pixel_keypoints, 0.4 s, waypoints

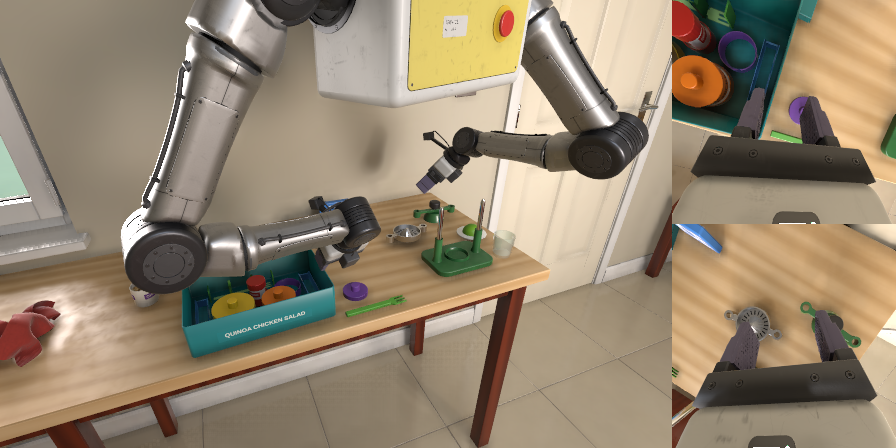R 279 -127 1090, -50 54 68, 55 -41 73, 70. L -9 76 816, -27 46 85, 86 -27 43, 46. Base. Camera 568, -5 -88 -46

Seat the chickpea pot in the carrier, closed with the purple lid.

R619397500 L535533548529557541505571543 B500500500
